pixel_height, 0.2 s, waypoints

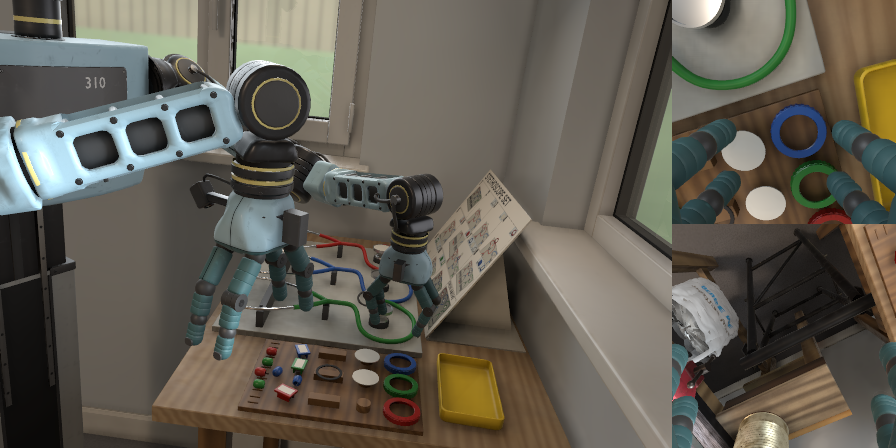R -59 278 521, 0 100 0, 55 0 84, 112, tips 19 -66 131, 19 66 131, -19 66 131, -19 -66 131. L 150 441 858, 3 100 6, 91 0 -41, 57, tips 19 37 131, 19 -37 131, -19 -36 131, -19 36 131. Base. Camera 522, 3 31 95, 100 -9 0

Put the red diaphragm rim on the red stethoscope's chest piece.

R253314244500500500500 L403342073496481500499t500500500i500502500m500500499r500500500 B500500500
